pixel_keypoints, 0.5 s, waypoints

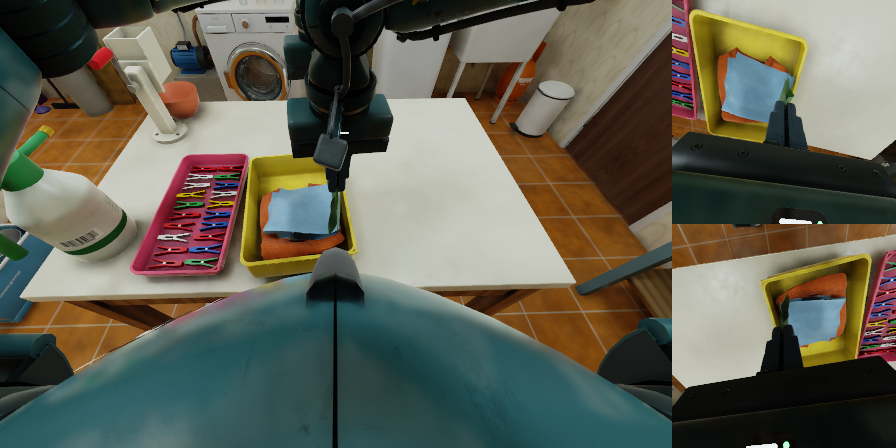R 0 -62 370, -3 52 85, -99 10 -9, 2. L -21 -203 468, 2 61 79, 99 -11 6, 2. Base. Head 0 55. Camera 1359, 0 -57 -82

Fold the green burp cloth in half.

R435329476460438485441441484 L436225494457339495442341494 B500500500 E500500
